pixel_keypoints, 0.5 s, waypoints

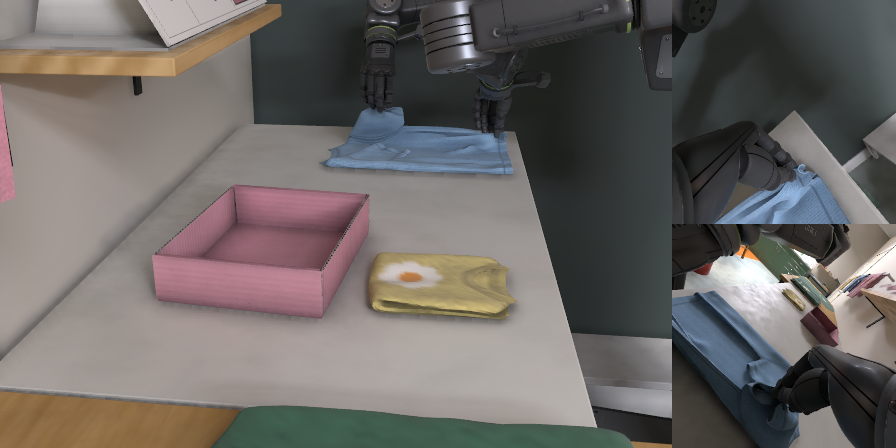R 96 -231 1514, 0 94 34, -10 33 -94, 0, tips 11 41 103, 18 37 104, 3 46 108, -11 38 102, -24 40 91. L 311 -180 1502, 2 88 47, -12 47 -88, 0, tips 12 -34 105, 19 -44 106, 3 -42 106, -11 -38 102, -23 -40 92. Base. Camera 429, -1 -93 -37

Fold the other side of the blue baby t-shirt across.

R547249469545341473546345473t508532478i498482489m501484491r500500500l500500500 L665280482659371490659365489t507461475i496525487m502514492r500499500l500499500 B500500500
